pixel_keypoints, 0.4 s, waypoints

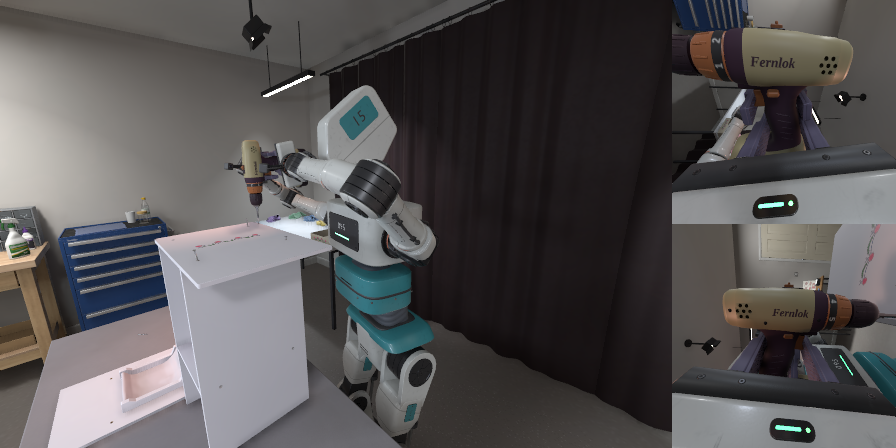R -208 -188 904, 58 15 -80, 12 96 27, 60. L -202 -213 954, -44 -25 86, -17 -92 -36, 47. Base. Camera 703, -3 -98 -22

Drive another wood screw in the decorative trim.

R422418500433401501437433500 L451410502439394503442419500 B500500500
